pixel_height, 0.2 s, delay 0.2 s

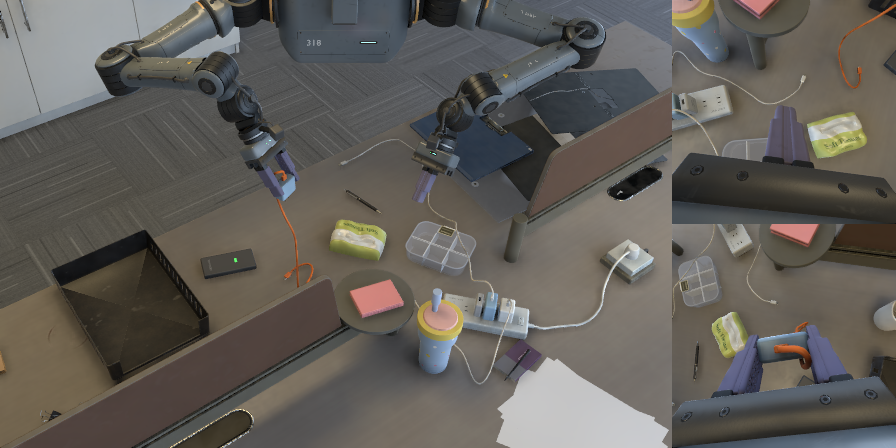R -98 1191 1324, 47 83 -30, -54 0 -84, 49. L 215 1274 1375, -38 76 -52, -77 5 63, 0. Base. Camera 1519, 1 71 71, 100 -1 0

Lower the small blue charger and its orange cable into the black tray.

R283169370499504498490 L418196245 B500500500
